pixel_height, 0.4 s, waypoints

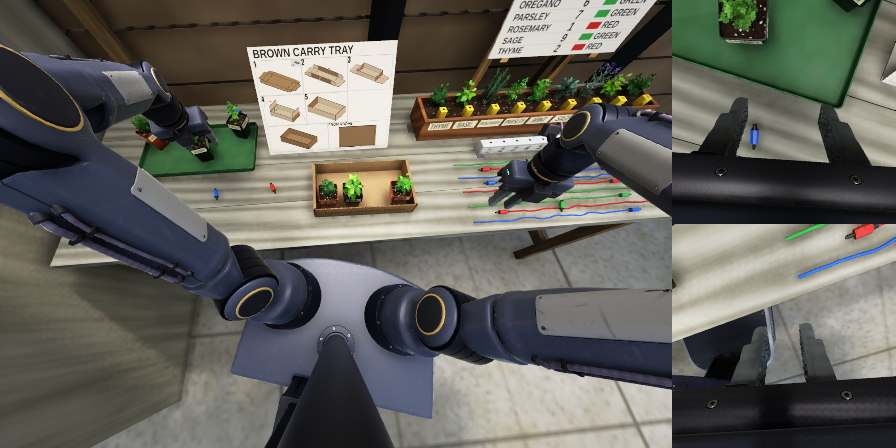R 401 480 261, 0 100 0, 98 0 -19, 26. L -373 484 449, -10 95 31, 95 0 30, 61. Base. Camera 642, 0 92 39, 100 0 0

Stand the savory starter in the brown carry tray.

R500201163 L180138157502496500500 B500500500
